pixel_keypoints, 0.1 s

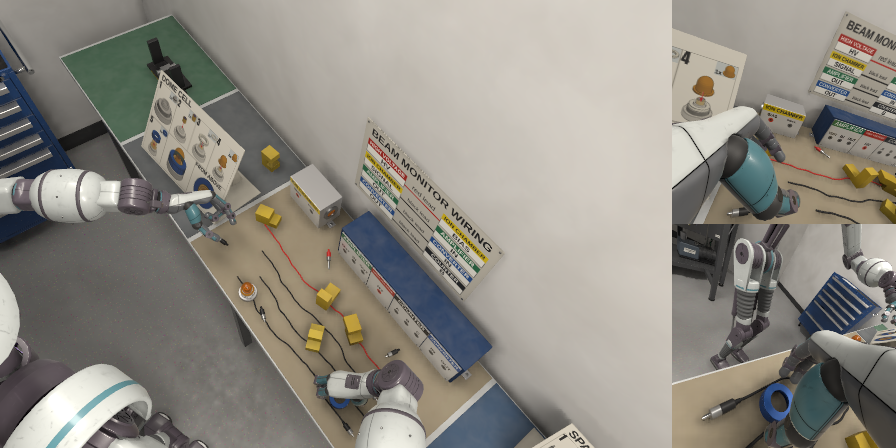R 13 465 1327, -9 50 86, -96 -28 6, 72, tips 22 12 154, 34 104 155, 9 104 155. L -328 11 1426, 58 73 36, -58 68 -44, 29, tips 21 -24 153, 22 -92 155, 9 -54 92. Camera 2293, 8 -50 -86

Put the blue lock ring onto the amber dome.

R507743510518763509488749509t500499500i500500500m500500500 L359458500380515499394494502t500500500i500499500m500500500
